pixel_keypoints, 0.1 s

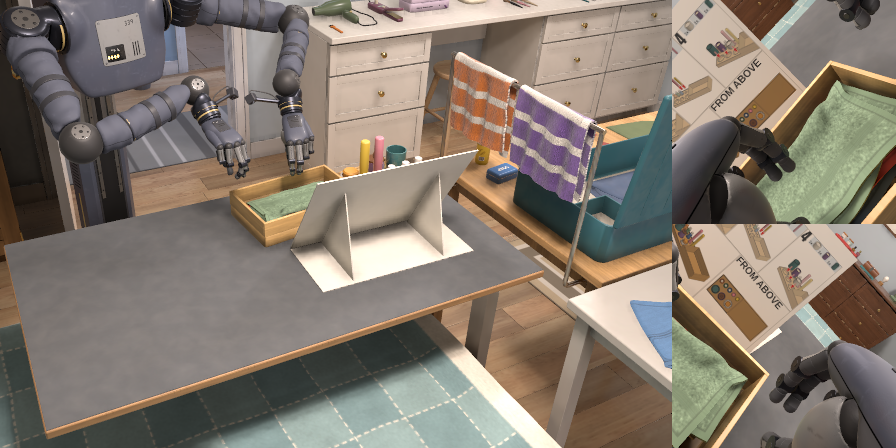R -251 -131 1776, 7 91 40, 71 24 -66, 25, tips 15 27 124, 24 67 125, 6 67 125, -10 40 66, -21 39 60. L -114 -154 1893, 2 88 48, -28 -45 85, 40, tips 15 -19 125, 23 -75 125, 6 -75 125, -10 -40 66, -21 -39 60. Base. Camera 1004, 3 -85 -53

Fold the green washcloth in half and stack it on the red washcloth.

R402360500404428498413432501t500500500i500499500m500500500r500500501l500499500 L457337503457394504462408500t500500500i500500500m500500500r500500499l500500499 B500500500
